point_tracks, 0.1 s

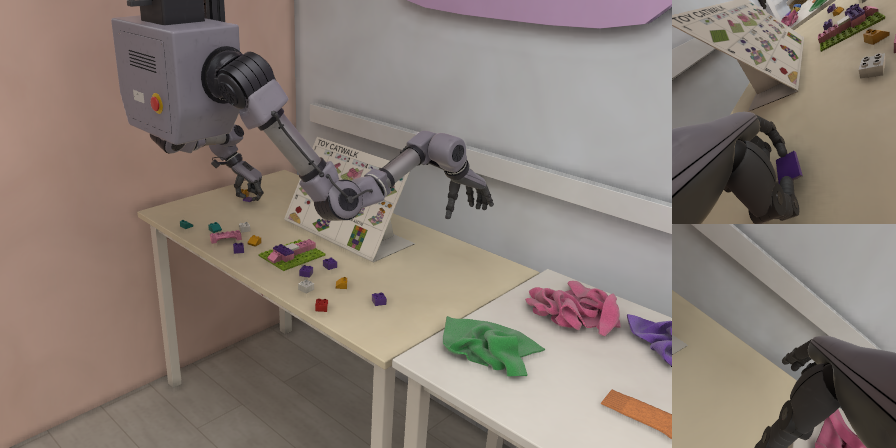R 344 -40 1840, -1 91 41, 73 -27 62, 96, tips 15 -12 123, 26 105 124, 5 106 125, -16 106 122, -40 102 103. L -307 -86 2408, -1 91 41, -96 -12 26, 15, tips 15 -25 108, 23 -66 110, 5 -44 65, -12 -41 58, -27 -39 53. Base. Camera 910, 1 -91 -41
0: (465.0, 166.6, 1.791)
1: (447.7, 213.8, 1.804)
2: (474.0, 202.9, 1.876)
3: (0.015, -0.012, 0.123)
4: (0.026, 0.105, 0.124)
5: (0.005, 0.106, 0.125)
6: (-0.016, 0.106, 0.122)
7: (-0.040, 0.102, 0.103)
10: (247.5, 167.1, 2.359)
11: (244.6, 198.3, 2.413)
12: (253.5, 199.4, 2.404)
13: (0.015, -0.025, 0.108)
14: (0.023, -0.066, 0.110)
15: (0.005, -0.044, 0.065)
16: (-0.012, -0.041, 0.058)
17: (-0.027, -0.039, 0.053)
base: (0.000, 0.000, 0.000)

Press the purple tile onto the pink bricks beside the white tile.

0: (464.9, 166.7, 1.791)
1: (447.7, 213.9, 1.805)
2: (474.0, 202.9, 1.877)
10: (247.5, 166.4, 2.358)
11: (246.5, 197.9, 2.410)
12: (251.7, 198.6, 2.404)
13: (0.016, -0.029, 0.107)
14: (0.023, -0.061, 0.108)
15: (0.005, -0.045, 0.063)
16: (-0.012, -0.042, 0.057)
17: (-0.027, -0.039, 0.052)
